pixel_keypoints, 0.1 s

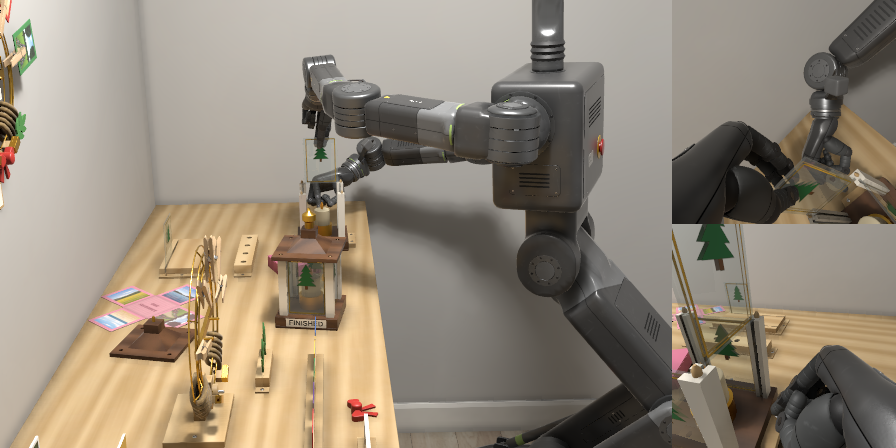R -39 -33 2291, -16 91 -38, -98 -18 -2, 0, tips 21 44 80, 18 47 124, 6 43 74, -10 40 66, -22 39 60. L -38 -200 2195, -13 93 36, -8 35 -93, 0, tips 15 -39 124, 23 -53 125, 5 -51 125, -10 -43 56, -22 -42 50. Base. Camera 752, -2 -95 -32

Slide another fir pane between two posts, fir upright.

R492417500t500500499i500501500r500500501l500500501 L489308500t500484494i498508497m500509495r500500500l501501500 B500500500
